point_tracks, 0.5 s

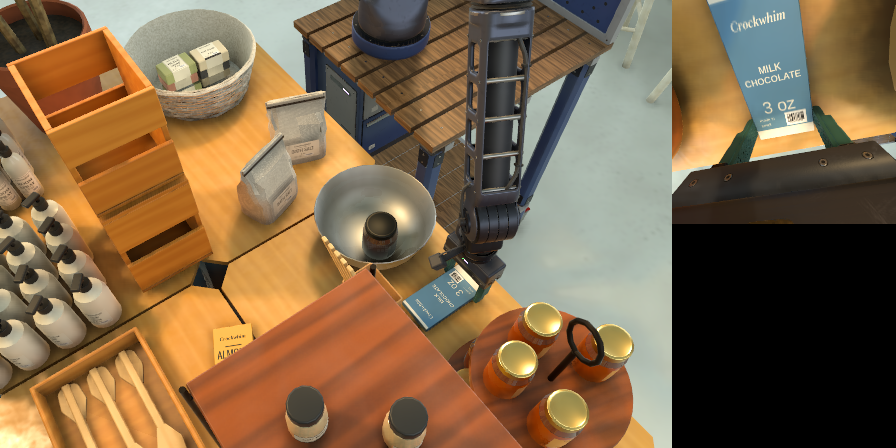R 258 116 1126, 0 57 82, -59 -67 46, 74. Camera 1758, 0 -57 -82
0: (475.5, 249.0, 1.027)
1: (479.5, 297.4, 1.105)
2: (447.2, 263.9, 1.148)

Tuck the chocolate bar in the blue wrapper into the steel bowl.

0: (483.3, 218.8, 0.952)
1: (479.7, 267.3, 1.040)
2: (450.0, 234.2, 1.071)
